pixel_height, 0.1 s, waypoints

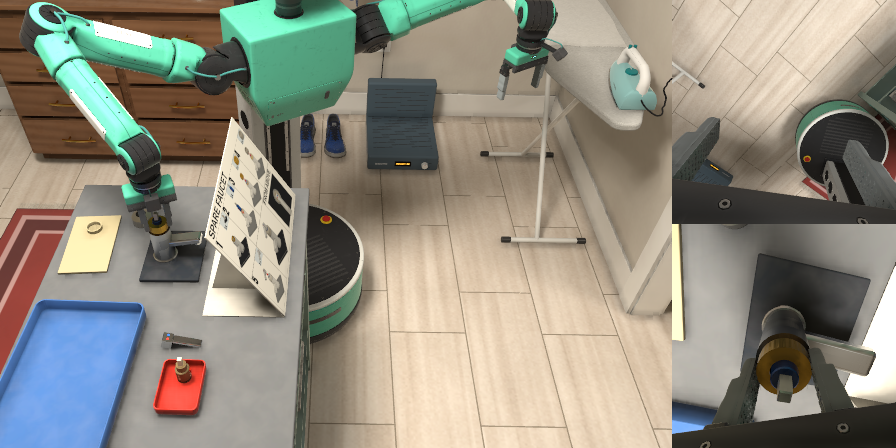R -416 1063 1073, 0 100 0, 92 0 38, 43. L 499 921 1451, 0 100 0, -87 0 -50, 110. Base. Camera 1187, 1 70 71, 100 -1 0

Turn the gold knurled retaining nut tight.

R157222124500532500490 L518088266 B500500500
